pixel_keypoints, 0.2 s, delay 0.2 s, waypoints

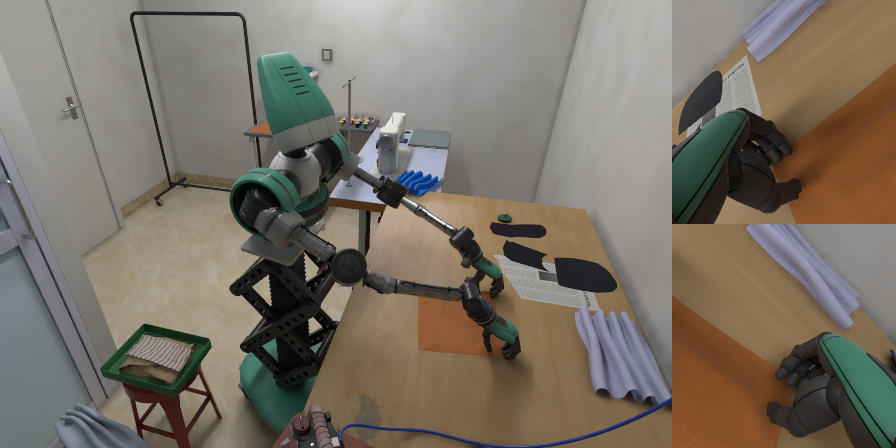R 463 357 1188, 2 86 51, 99 4 -12, 26, tips 15 26 124, 21 68 125, 4 67 125, -12 68 122, -27 70 109. L 505 234 1397, 1 86 50, -96 -12 23, 28, tips 15 -26 124, 21 -68 125, 4 -68 126, -13 -69 122, -28 -71 109. Base. Camera 1731, -1 -86 -51

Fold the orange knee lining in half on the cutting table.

R667638501652683501665685501t500500500m500500500r500500500l500500500 L654559500641601500653603501t500500500i500501500m500500500l501501500 B500500500
